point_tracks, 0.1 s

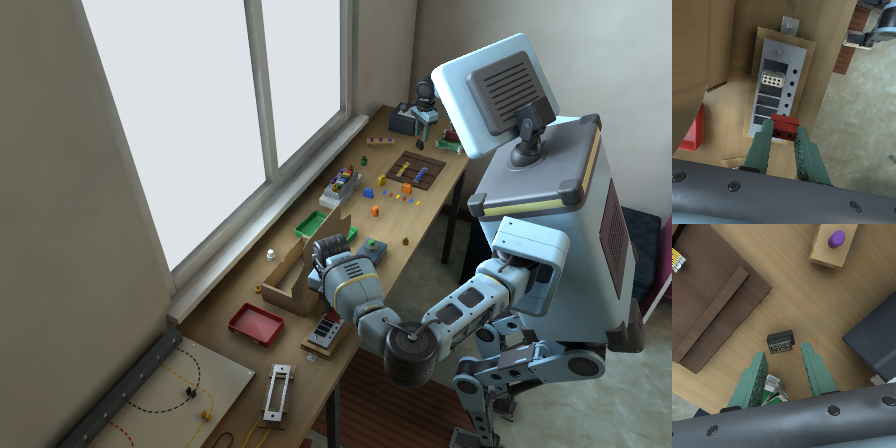R 334 -345 2029, 1 74 67, -46 -59 66, 39. L -6 219 1323, 2 75 66, 88 30 -36, 25. Base. Camera 1941, -1 -74 -67
0: (424.1, 107.1, 1.948)
1: (425.1, 138.2, 2.009)
2: (416.5, 131.0, 2.048)
10: (331.6, 277.1, 1.243)
11: (340.4, 312.3, 1.315)
12: (324.9, 305.9, 1.331)
base: (0.000, 0.000, 0.000)

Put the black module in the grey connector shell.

0: (424.0, 107.0, 1.948)
1: (425.0, 138.1, 2.009)
2: (416.4, 130.8, 2.048)
10: (320.3, 285.7, 1.242)
11: (325.4, 318.7, 1.318)
12: (318.5, 315.8, 1.325)
